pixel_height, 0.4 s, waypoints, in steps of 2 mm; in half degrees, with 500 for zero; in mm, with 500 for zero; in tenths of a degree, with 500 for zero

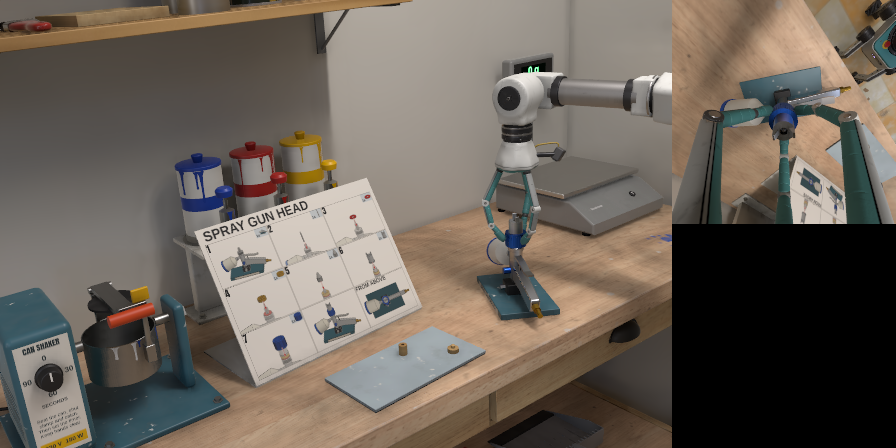R 328 546 1408, -1 100 0, -60 -1 -80, 38, tips 0 -26 199, 21 12 199, -22 13 200. Base. Camera 1569, -3 33 94, 100 8 0

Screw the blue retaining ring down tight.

R514234512499614500485t500510498i485496496m513489496 B500500500
